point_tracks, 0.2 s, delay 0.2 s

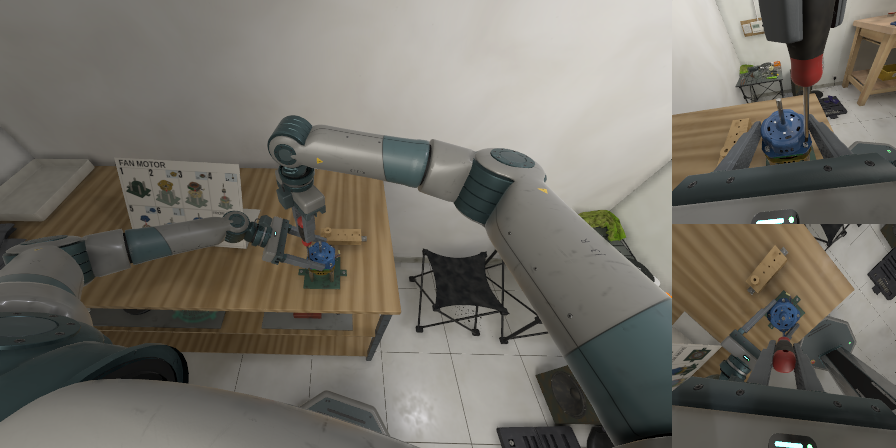R -77 20 658, 0 63 77, 57 64 -52, 31. L -46 89 792, 88 31 35, -2 78 -63, 83. Base. Head 16 51. Camera 1643, 0 -63 -78
0: (299.7, 197.1, 0.565)
1: (299.5, 224.4, 0.671)
2: (309.9, 237.5, 0.645)
10: (282.3, 240.9, 0.750)
11: (318.9, 267.2, 0.760)
12: (321.0, 238.5, 0.824)
base: (0.000, 0.000, 0.000)
head: (0.283, 0.883)

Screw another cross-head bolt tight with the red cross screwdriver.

0: (298.6, 187.3, 0.557)
1: (299.9, 223.2, 0.650)
2: (307.9, 222.6, 0.651)
10: (282.3, 240.9, 0.750)
11: (319.0, 265.7, 0.763)
12: (320.8, 239.8, 0.821)
head: (0.285, 0.883)
